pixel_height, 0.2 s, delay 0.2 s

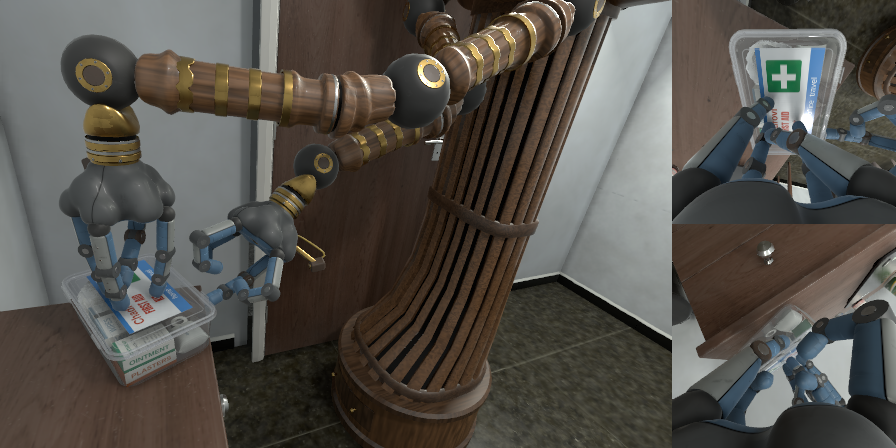R -158 366 480, -50 66 -56, -45 -75 -48, 16, tips 0 -1 179, 34 0 132, 0 34 132, -34 0 132. L -267 329 453, 0 100 -2, -4 2 100, 0, tips 0 -26 161, 31 -3 189, 0 -35 190, -33 1 190. Camera 430, 5 41 91, 99 -11 0

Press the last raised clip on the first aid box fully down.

R229281068500500500498t500502499i500500500m500500500r500500500 L133275105502500500500t500499499i503498501m499501499r492496502
